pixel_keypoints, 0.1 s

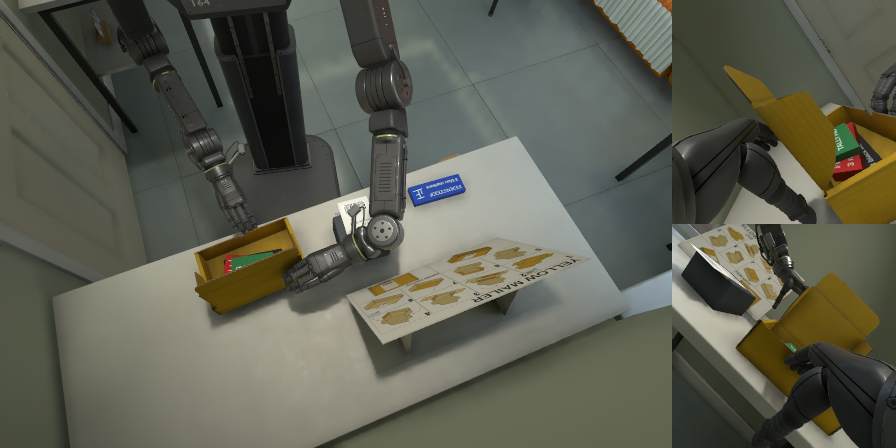R -225 -19 1030, 21 69 69, 44 57 -69, 81, tips 12 -10 103, 18 89 104, 3 90 105, -10 90 102, -24 88 86. L -67 103 887, -50 44 74, 75 -20 62, 81, tips 13 11 103, 18 -89 104, 3 -90 105, -11 -90 102, -24 -88 86. Base. Camera 1740, 0 -39 -92

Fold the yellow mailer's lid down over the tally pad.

R393434500t500500500i500500500r500500500l500500501 L489532503480556503444575503t500500500i500500500m500500500l500500500 B500500500
